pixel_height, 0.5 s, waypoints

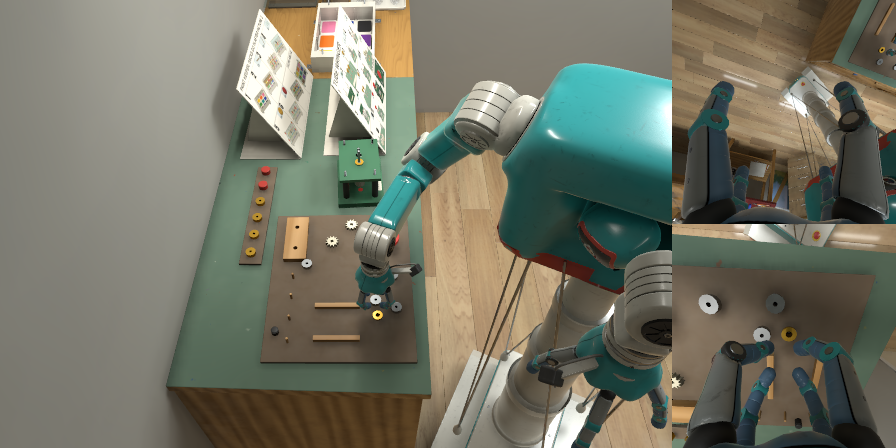R 27 1076 664, 0 100 1, -70 1 -72, 33, tips 0 -23 123, 23 0 123, 0 23 123, -23 0 123. L 276 658 263, 0 100 0, -88 0 48, 126, tips 0 73 123, 73 0 123, 0 -73 123, -73 0 123. Base. Camera 1165, -4 77 64, 100 6 0

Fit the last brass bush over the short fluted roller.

R377305066500500500501t500501500i500500500m500500500r500500500 L593391507 B500500500
